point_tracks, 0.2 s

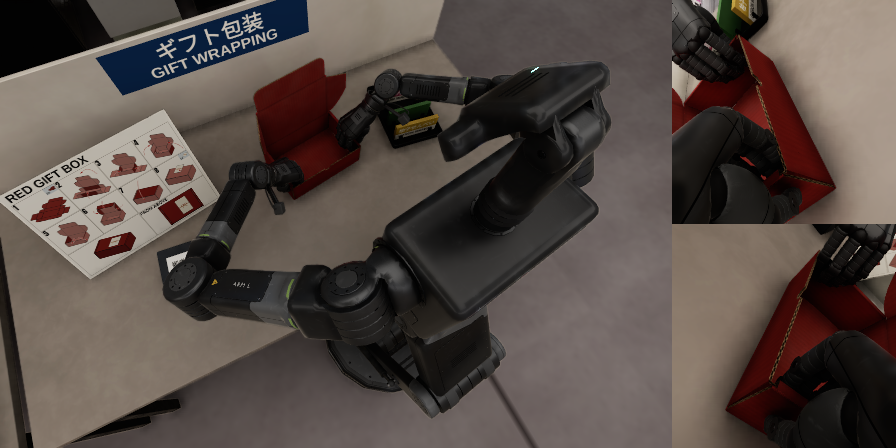R 53 -245 1176, -7 36 93, -82 52 -26, 5, tips 16 36 124, 21 56 125, 5 57 125, -13 58 121, -27 57 109. L -134 -108 1106, -11 26 96, -81 54 -24, 6, tips 16 -39 122, 20 -59 124, 4 -61 126, -13 -60 123, -27 -63 109. Base. Camera 1818, 1 -39 -92
0: (356.7, 120.7, 1.064)
1: (355.2, 142.4, 1.179)
2: (348.6, 146.2, 1.173)
3: (0.016, 0.036, 0.124)
4: (0.021, 0.056, 0.125)
5: (0.005, 0.057, 0.125)
6: (-0.013, 0.058, 0.121)
7: (-0.027, 0.057, 0.109)
10: (288.7, 170.0, 0.991)
11: (285.5, 188.5, 1.103)
12: (292.9, 184.0, 1.109)
13: (0.016, -0.039, 0.122)
14: (0.020, -0.059, 0.124)
15: (0.004, -0.061, 0.126)
16: (-0.013, -0.060, 0.123)
17: (-0.027, -0.063, 0.109)
base: (0.000, 0.000, 0.000)

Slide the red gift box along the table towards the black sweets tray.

0: (356.2, 120.4, 1.065)
1: (354.0, 142.5, 1.180)
2: (348.8, 145.5, 1.174)
3: (0.017, 0.049, 0.119)
4: (0.020, 0.049, 0.122)
5: (0.004, 0.055, 0.124)
6: (-0.013, 0.057, 0.121)
7: (-0.027, 0.056, 0.109)
10: (288.8, 170.3, 0.994)
11: (286.5, 188.3, 1.106)
12: (292.2, 184.8, 1.111)
13: (0.013, -0.049, 0.119)
14: (0.021, -0.053, 0.122)
15: (0.004, -0.060, 0.124)
16: (-0.013, -0.057, 0.122)
